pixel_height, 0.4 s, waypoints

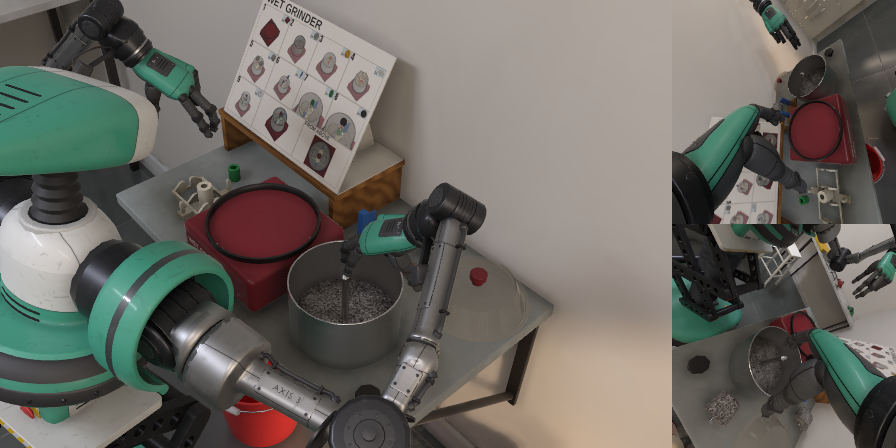R 75 817 792, 7 98 19, -93 0 36, 96, tips 15 -12 123, 23 104 125, 6 106 125, -10 40 68, -21 39 62. L -276 708 1069, 7 98 20, -93 -1 37, 96, tips 15 12 123, 23 -103 125, 6 -105 125, -10 -40 66, -21 -39 60. Base. Camera 1050, 0 67 75, 100 0 0

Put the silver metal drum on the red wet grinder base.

R391275205500502500468t500519501i500478501m500481500r500501498l500501498 L199142313500500500468t500480501i500522501m500519500r500499501l500501500 B500500500
